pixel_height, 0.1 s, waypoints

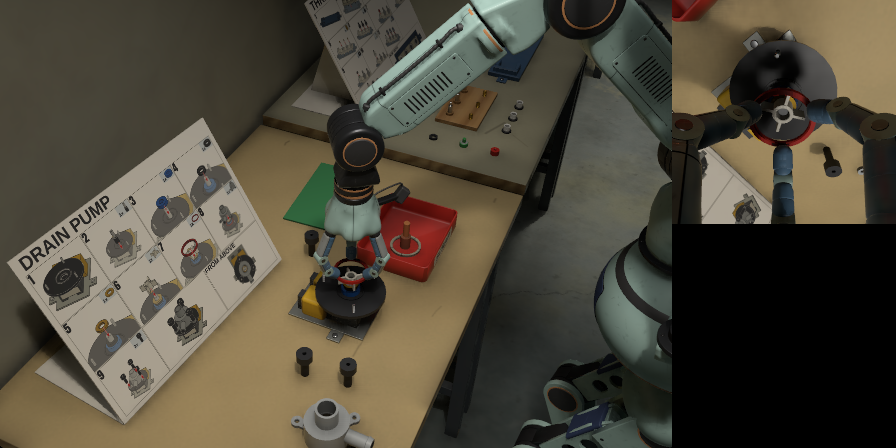R 29 860 894, 0 100 0, -1 0 -100, 42, tips 0 -29 146, 26 14 146, -26 14 146. Base. Camera 976, 0 65 76, 100 -1 0

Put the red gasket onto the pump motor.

R350269105500499500485t500507498i488494496m511495496 B500500500
